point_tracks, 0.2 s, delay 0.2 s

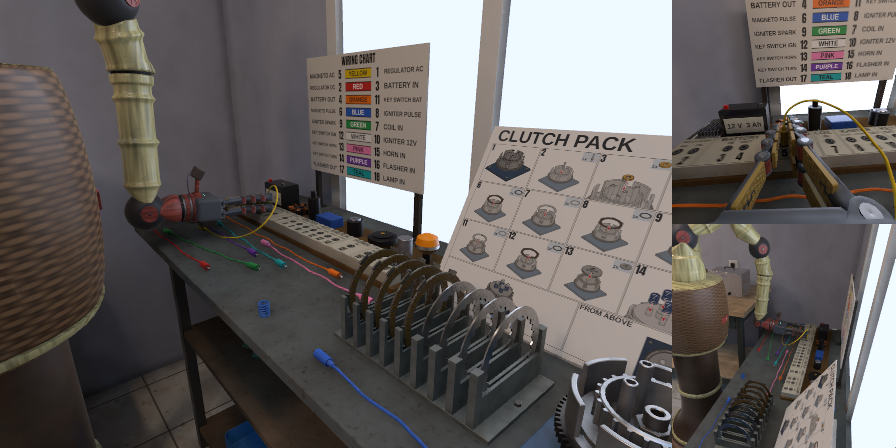R -185 -57 1043, 81 -11 57, 58 25 -78, 11. Camera 330, -3 -95 -31
0: (216.1, 204.3, 0.974)
1: (259.6, 199.2, 1.055)
2: (265.0, 201.7, 1.031)

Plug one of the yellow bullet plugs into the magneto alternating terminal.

0: (215.8, 208.1, 0.974)
1: (260.4, 204.0, 1.051)
2: (263.8, 205.7, 1.035)
